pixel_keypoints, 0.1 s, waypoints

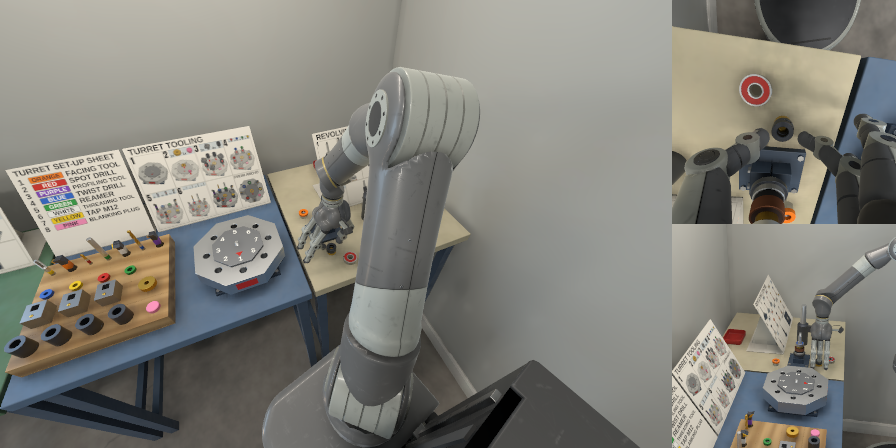R -16 58 881, -4 70 72, -89 30 -34, 37, tips 0 -32 176, 30 99 175, 0 29 178, -30 96 175. Base. Head -37 46. Camera 1585, 0 -69 -72

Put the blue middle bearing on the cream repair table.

R492468490500504493481514489t500497500i500516490m500504500r500517491
